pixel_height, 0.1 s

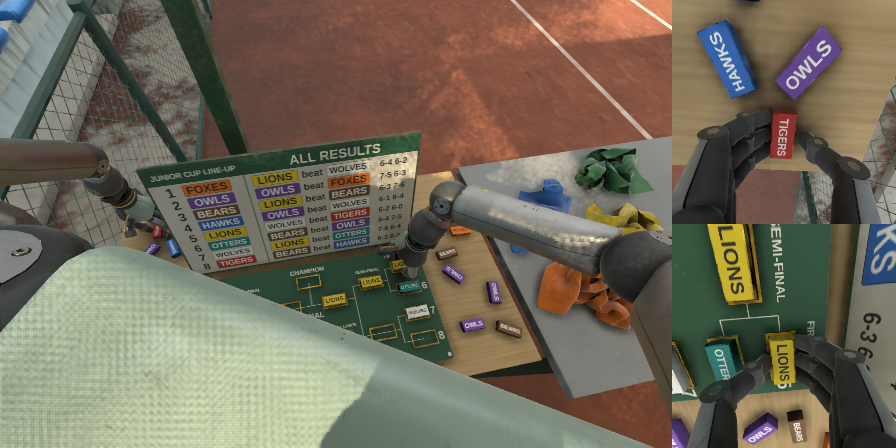R 189 765 306, -2 100 5, -18 -5 98, 22, tips 0 -21 144, 23 19 147, 0 19 146, -23 18 147. L -550 778 427, 0 100 0, -99 0 -16, 29, tips 0 24 145, 23 -23 147, 0 -23 147, -23 -23 147. Base. Head 20 60. Camera 798, 0 87 49, 100 0 0

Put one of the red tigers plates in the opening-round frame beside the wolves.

R402262032500500500501t500500500i500500500m500500500r500500500 L156227020500500500491t500494500i500505500m500505500r500505500 B500500500 E499500
